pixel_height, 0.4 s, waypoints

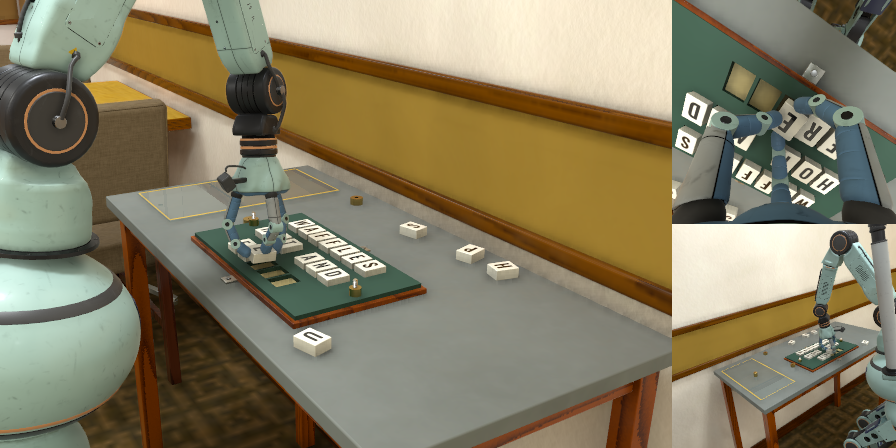R -118 453 1139, 3 98 -21, -52 19 83, 25, tips 0 -11 139, 26 6 145, -25 5 144. Base. Camera 498, 0 34 94, 100 0 0

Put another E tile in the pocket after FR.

R262248044500500500485t500513492i460486473m539487473 B500500500
